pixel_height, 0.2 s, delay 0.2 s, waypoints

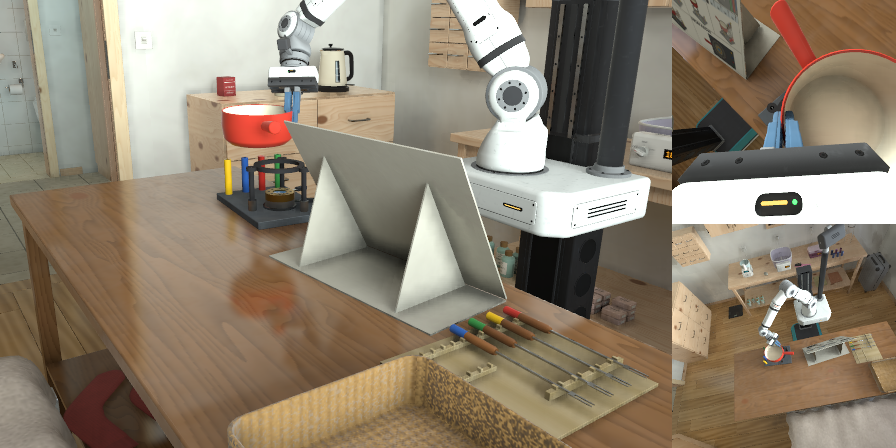R -100 221 1450, -2 87 -49, -99 4 13, 4. Base. Camera 449, 0 31 95, 100 -1 0

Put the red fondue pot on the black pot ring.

R310122219500480502496 B500500500
